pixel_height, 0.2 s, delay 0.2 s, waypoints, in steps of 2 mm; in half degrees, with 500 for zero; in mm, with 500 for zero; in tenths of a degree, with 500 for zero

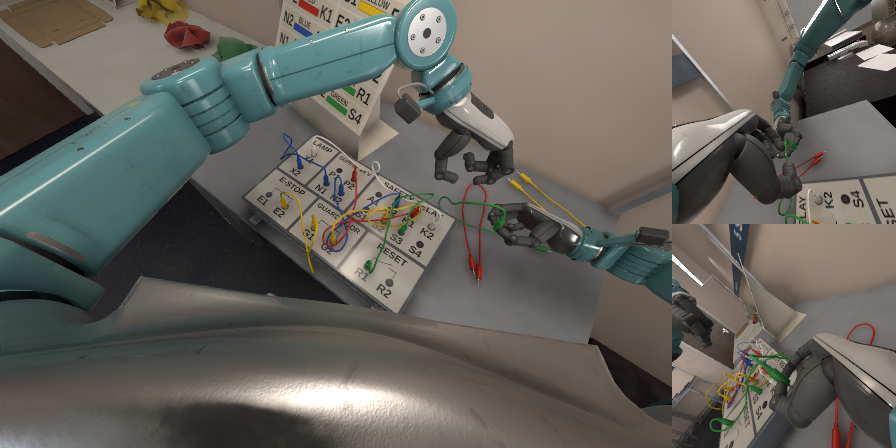R 311 406 190, -98 14 -15, -11 24 96, 1, tips 18 34 106, 19 57 107, 7 45 63. L 212 306 225, 9 95 -29, -96 16 22, 11, tips 18 -29 107, 18 -65 108, 6 -43 74. Base. Camera 1355, 0 90 44, 100 0 0

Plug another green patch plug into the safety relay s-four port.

R486227497483505514499t500505498i501494497m500500500 L504197523499515498499t499501500i500500500m500500500 B500501500
